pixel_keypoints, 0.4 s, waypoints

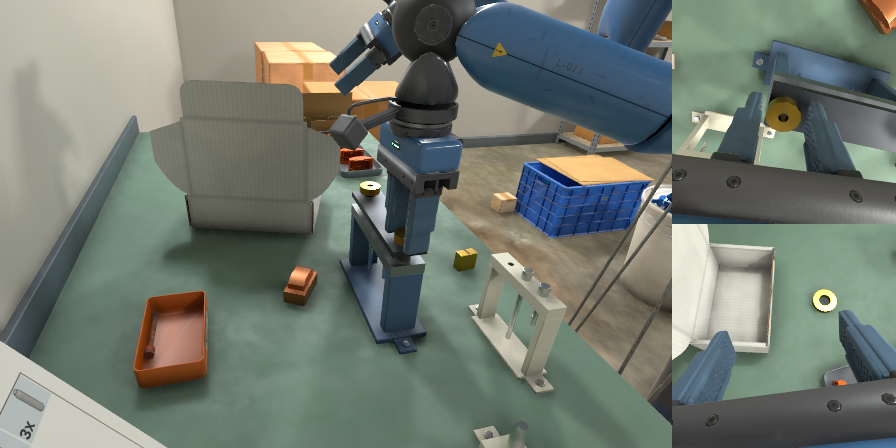R 9 -281 805, -74 56 36, -10 -63 77, 94. L 83 9 501, -3 87 49, -32 -47 82, 39. Base. Camera 399, 3 -87 -49

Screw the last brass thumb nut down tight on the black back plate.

R554208500 L582363500545503472594519531
